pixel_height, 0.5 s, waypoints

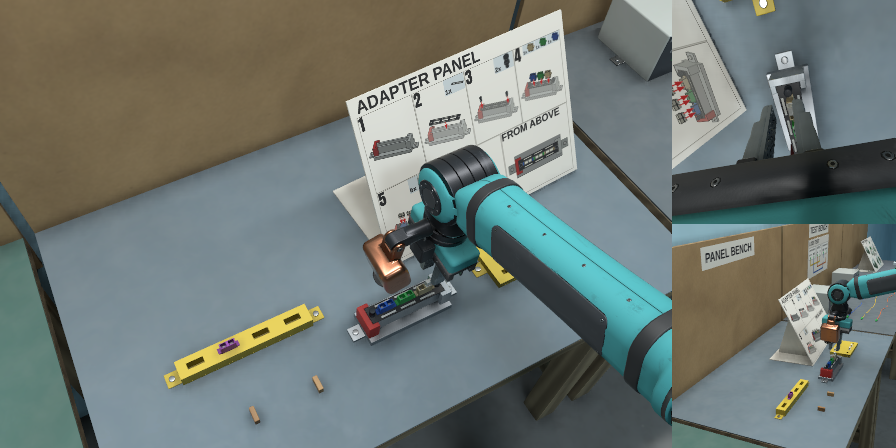R 148 877 527, -3 100 5, 45 5 -89, 20. Camera 965, 0 82 57, 100 0 0

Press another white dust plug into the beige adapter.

R481235061509500501500
